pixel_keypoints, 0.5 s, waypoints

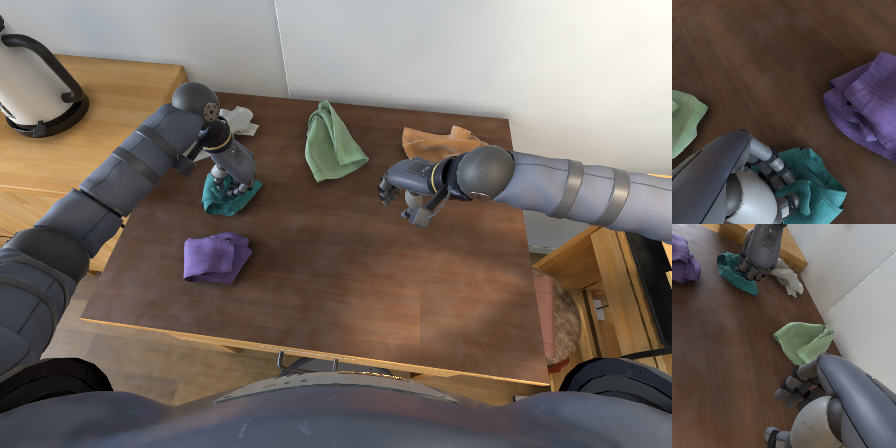R 121 -36 646, 0 47 88, -67 -66 35, 30, tips 15 25 125, 21 69 126, 4 69 126, -12 70 122, -27 72 109. L -244 -80 733, -51 34 79, -85 -35 -40, 9, tips 15 -36 124, 21 -59 126, 4 -60 125, -13 -62 123, -28 -62 110. Base. Head 0 62. Camera 1456, 0 -47 -88

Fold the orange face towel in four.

R572415500568483502552462499t500500500i500500500m500500500r500500500l500500500 L406405497382439496401450502t500508501i500493500m500494500r501496499l501494500
